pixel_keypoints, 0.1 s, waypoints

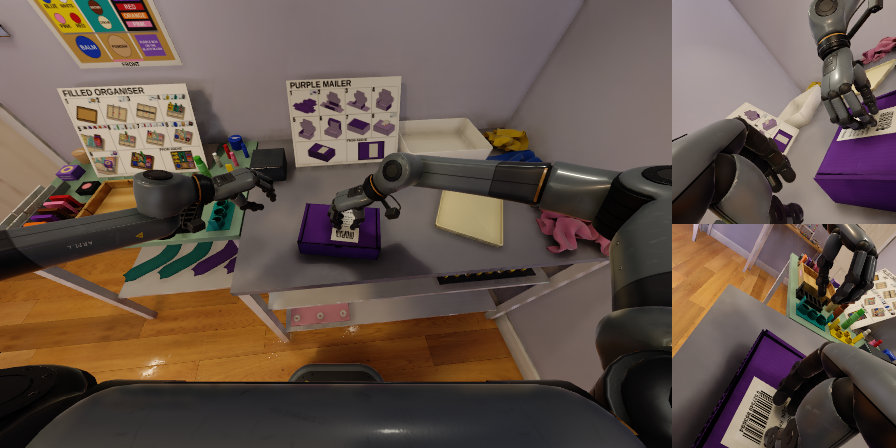R 29 2 629, -1 62 79, -98 -16 11, 21, tips 17 28 124, 25 66 124, 6 65 124, -14 66 121. L -188 -61 589, 32 33 89, -70 71 -1, 21, tips 17 -28 123, 25 -65 125, 6 -65 125, -14 -66 121. Base. Head 0 53. Camera 590, 0 -61 -80

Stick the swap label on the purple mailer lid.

R511469484516515487501511487t500500500i500500500m500501501r500500500 L396430498423474499436455499t500500501i500500500m500500500r500500500 B500500500 E499500
